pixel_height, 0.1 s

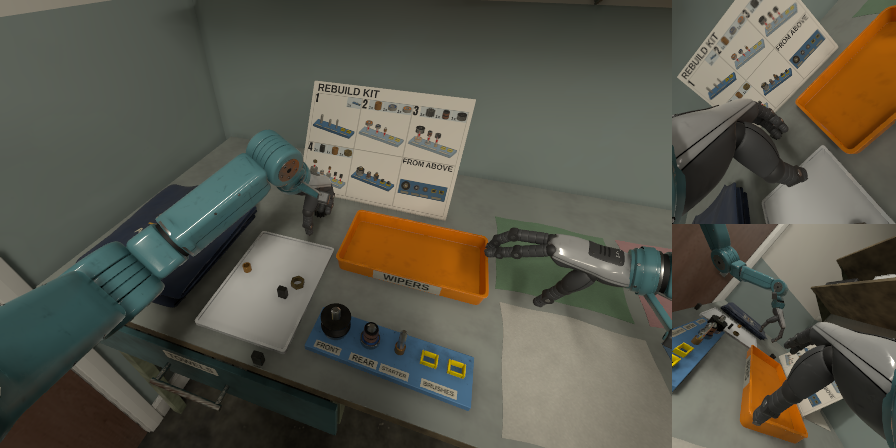R 295 406 336, -49 82 31, -69 -57 44, 96, tips 15 -12 123, 21 106 124, 4 106 125. L -39 446 528, 0 100 -1, -41 -1 -91, 63, tips 15 -7 125, 22 -85 125, 4 -86 126. Base. Head 20 41. Camera 545, 0 66 75, 100 0 0

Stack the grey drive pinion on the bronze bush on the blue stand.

R516274139t500500500i500500500 L314206097501490500501t500501500i500499500m500500500 B500500500
